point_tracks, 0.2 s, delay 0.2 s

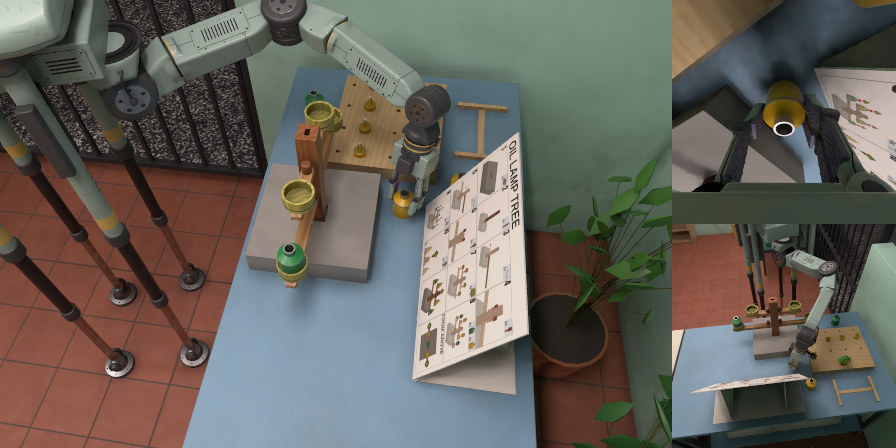R 156 -59 1243, -10 70 71, 78 50 -39, 48. Base. Camera 1033, -4 -58 -82
0: (414.0, 155.7, 1.157)
1: (391.2, 190.0, 1.256)
2: (415.9, 204.5, 1.229)
base: (0.000, 0.000, 0.000)

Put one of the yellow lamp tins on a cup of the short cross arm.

0: (414.2, 153.4, 1.152)
1: (392.0, 188.5, 1.249)
2: (415.5, 202.2, 1.224)
